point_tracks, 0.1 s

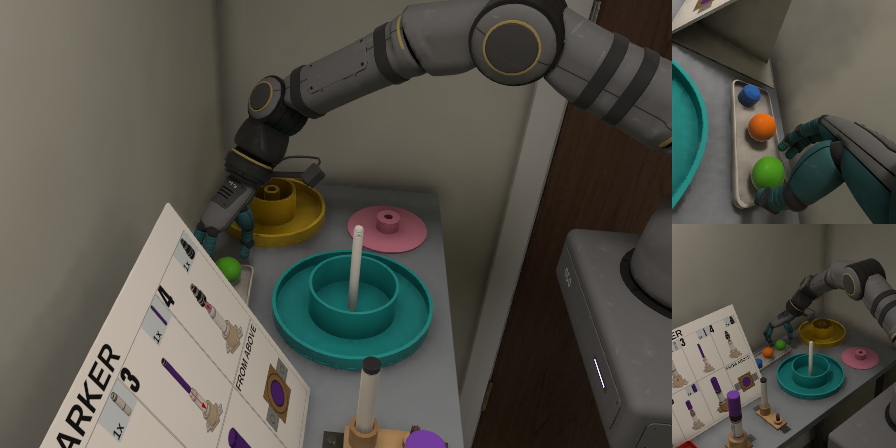R -146 49 868, -5 81 58, -70 39 -60, 48, tips 13 9 104, 18 70 106, 3 70 105. Base. Camera 593, 5 -81 -58
0: (220.5, 183.8, 0.799)
1: (245.2, 249.4, 0.889)
2: (204.4, 271.0, 0.848)
3: (0.013, 0.009, 0.104)
4: (0.018, 0.070, 0.106)
5: (0.003, 0.070, 0.105)
base: (0.000, 0.000, 0.000)

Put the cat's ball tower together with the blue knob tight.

0: (221.3, 191.7, 0.805)
1: (244.1, 256.8, 0.894)
2: (206.8, 276.9, 0.856)
3: (0.013, 0.013, 0.104)
4: (0.018, 0.067, 0.106)
5: (0.003, 0.066, 0.105)
